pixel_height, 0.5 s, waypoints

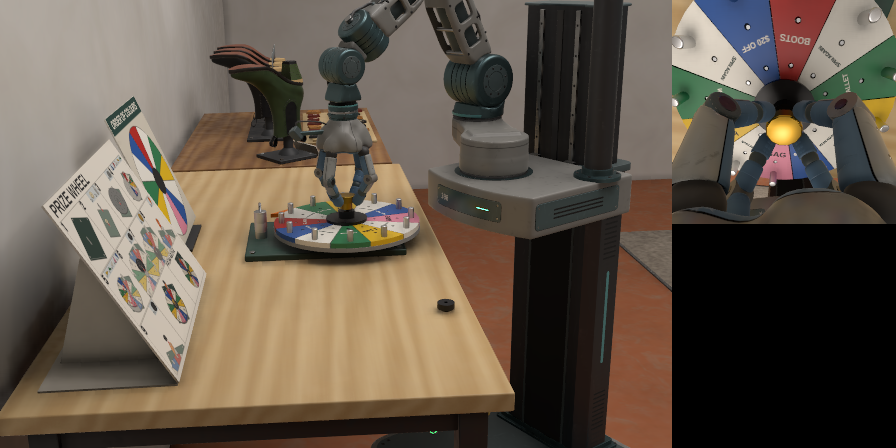R 7 456 1637, 1 100 0, 57 0 82, 34, tips 0 -26 157, 26 0 157, 0 27 157, -27 0 157. Base. Camera 552, -1 30 95, 100 3 0

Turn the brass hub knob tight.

R345194097500438500509t500495500i505500500m500505500r495500500 B500500500
